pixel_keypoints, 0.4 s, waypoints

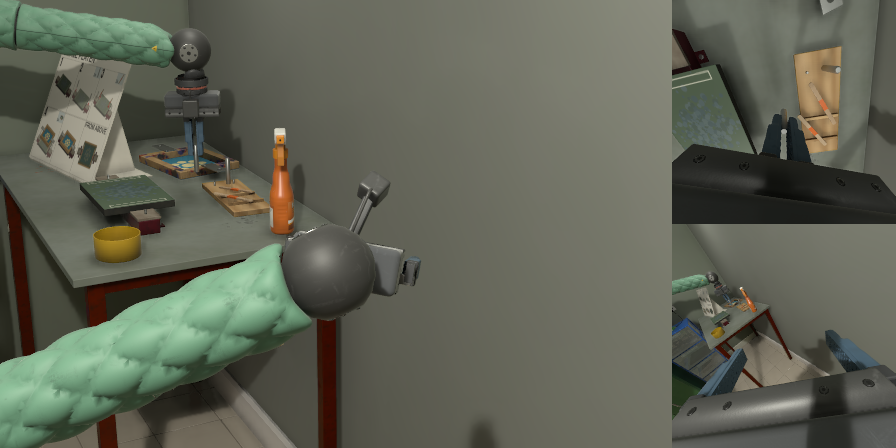R 27 36 1154, 16 -4 99, 97 18 -15, 110. L -296 -158 2168, 2 95 32, 100 -2 0, 9. Base. Camera 639, -1 -95 -31

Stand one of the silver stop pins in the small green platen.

R506559500 L329319450339406453329408448 B500500499
